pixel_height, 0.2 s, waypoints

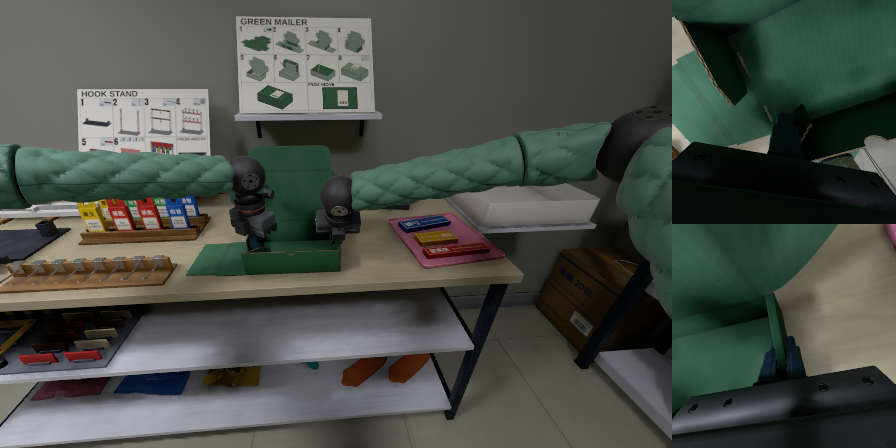R 3 418 659, -3 86 50, 100 0 6, 8. L -201 412 584, 0 100 0, 86 0 -51, 0. Base. Head -5 29. Camera 458, 0 49 87, 100 0 0

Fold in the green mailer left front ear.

R335239037499500501497 L261255044500514500501 B500500500
